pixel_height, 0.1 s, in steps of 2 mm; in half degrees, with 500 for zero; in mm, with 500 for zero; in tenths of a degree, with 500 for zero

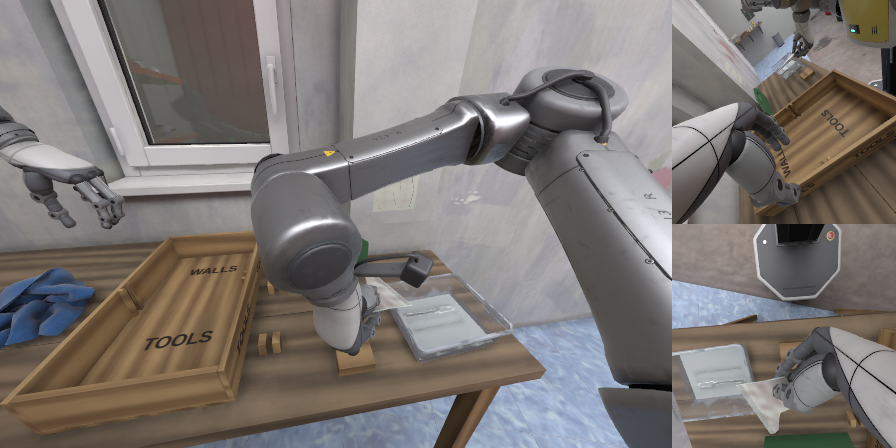R 59 280 264, 48 46 75, -25 89 -38, 0, tips 18 44 133, 26 58 135, 4 56 135, -11 46 61. L -482 192 391, 0 100 0, -99 0 -12, 56, tips 13 -15 134, 25 -87 136, 7 -87 135, -11 -43 71. Base. Camera 1236, 0 45 89, 100 0 0

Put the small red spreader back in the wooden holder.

R357326467500518496500t491528486i496485494m501484490r500500500 L086220522500500500499t500501500m500501500r500500500 B500500500
